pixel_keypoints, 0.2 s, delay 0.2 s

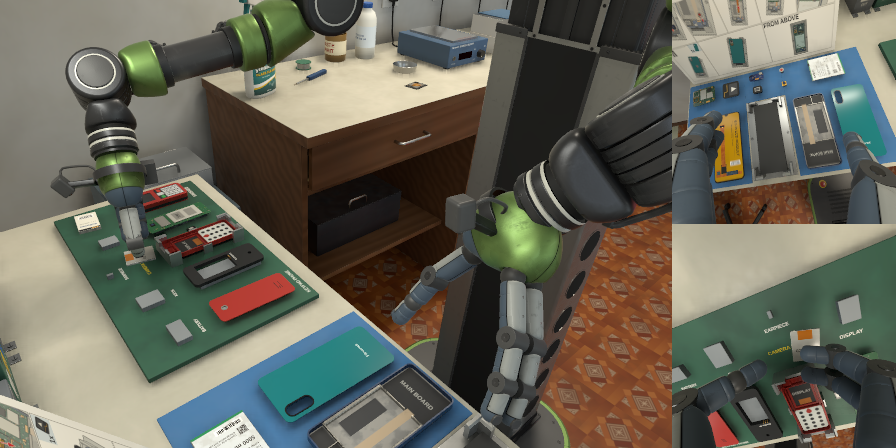R -292 35 744, -1 85 53, -40 -49 78, 32, tips 0 -25 129, 12 24 131, -12 24 130. L 99 113 447, -45 88 13, -41 -34 85, 126, tips 0 75 145, 12 -74 147, -12 -74 147. Base. Camera 491, 3 -84 -55

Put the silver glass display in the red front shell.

R284422508303543510300518504t500500500i500500500m500500500 L677511500
